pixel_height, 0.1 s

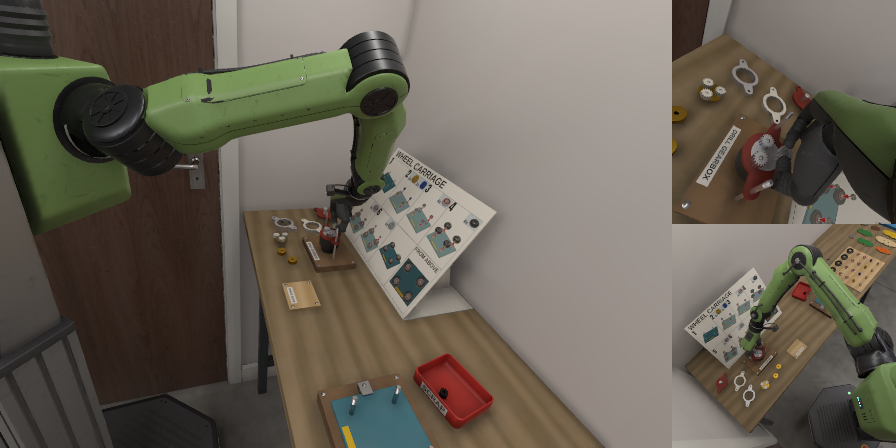R 58 450 808, 0 100 0, -28 0 96, 4, tips 17 33 106, 18 59 107, 7 45 63, -10 43 56. Base. Camera 533, 6 47 88, 99 -12 0

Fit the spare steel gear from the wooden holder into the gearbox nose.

R336229077500500500496t500505498i501494496m500500500r500500500 B500500500
